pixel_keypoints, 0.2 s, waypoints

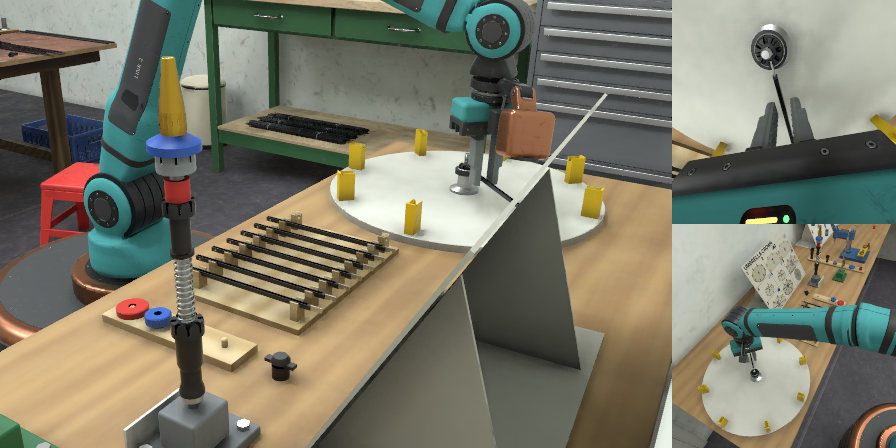R 229 -74 1084, -3 92 39, 97 -8 24, 18. Camera 403, 2 -92 -39

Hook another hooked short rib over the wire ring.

R655300494
